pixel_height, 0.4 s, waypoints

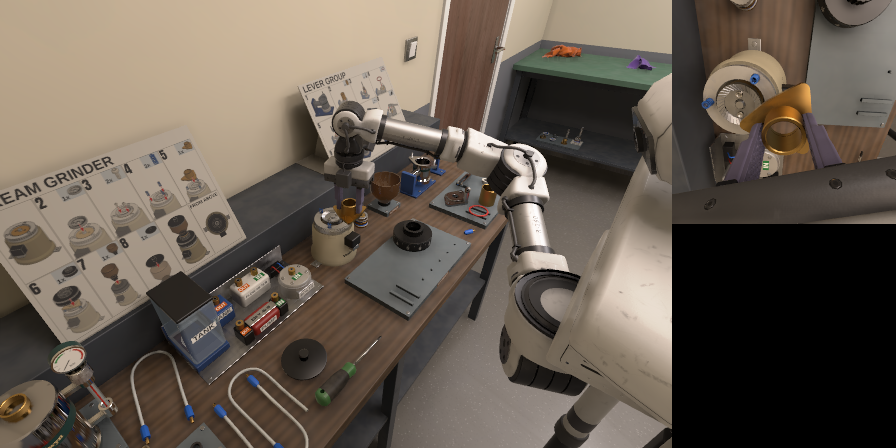R 22 528 766, 0 100 -2, 92 -1 -40, 41. Base. Camera 697, -1 61 79, 100 2 0

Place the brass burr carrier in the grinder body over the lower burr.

R332199160501514500490 B499500500
